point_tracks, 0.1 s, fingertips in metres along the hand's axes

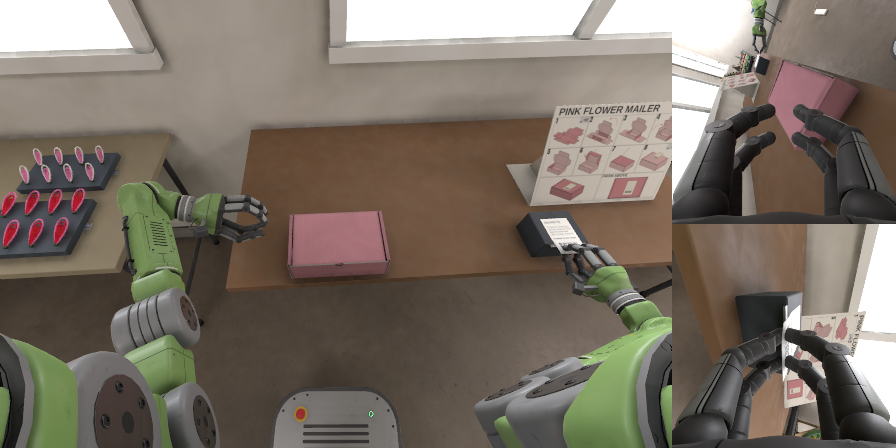R 623 72 766, -6 -60 79, -2 -80 -61, 0, tips 18 -4 147, 18 7 146, -18 6 147, -18 -6 146. L -183 -4 711, 93 18 32, -33 80 49, 19, tips 19 17 146, 18 -18 146, -18 -17 146, -18 17 146. Base. Head 0 55. Camera 1508, 0 -57 -82
0: (608.7, 285.7, 0.670)
1: (570.2, 253.1, 0.772)
2: (573.8, 247.5, 0.760)
3 thumb: (0.018, -0.004, 0.147)
4 index: (0.018, 0.007, 0.146)
5 middle: (-0.018, 0.006, 0.147)
6 ring: (-0.018, -0.006, 0.146)
10: (207.4, 211.7, 0.672)
11: (258.5, 227.7, 0.720)
12: (261.7, 214.9, 0.701)
13 thumb: (0.019, 0.017, 0.146)
14 index: (0.018, -0.018, 0.146)
15 middle: (-0.018, -0.017, 0.146)
16 ring: (-0.018, 0.017, 0.146)
base: (0.000, 0.000, 0.000)
head: (-0.002, 0.960)

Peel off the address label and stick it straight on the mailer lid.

0: (609.7, 285.7, 0.668)
1: (570.8, 253.1, 0.769)
2: (574.5, 247.4, 0.757)
3 thumb: (0.018, 0.010, 0.139)
4 index: (0.018, -0.011, 0.136)
5 middle: (-0.018, -0.014, 0.136)
6 ring: (-0.018, 0.011, 0.137)
10: (207.5, 211.8, 0.672)
11: (258.6, 227.8, 0.720)
12: (261.8, 214.9, 0.701)
13 thumb: (0.019, 0.018, 0.146)
14 index: (0.018, -0.017, 0.146)
16 ring: (-0.018, 0.018, 0.146)
